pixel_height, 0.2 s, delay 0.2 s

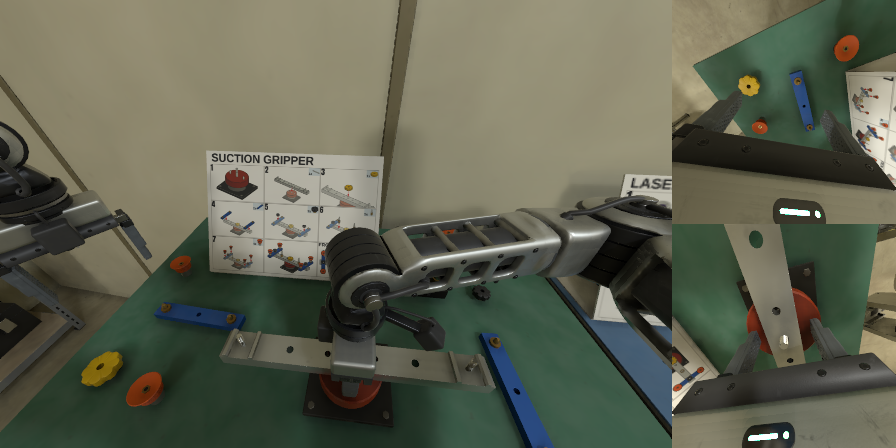R 23 374 147, 0 100 0, -10 0 -99, 70. L -381 283 241, 0 100 0, 65 0 76, 110. Base. Head 5 38. Camera 452, 0 61 79, 100 0 0

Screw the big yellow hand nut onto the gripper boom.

R351352096500500500500 L094278164500498500465 B500500500
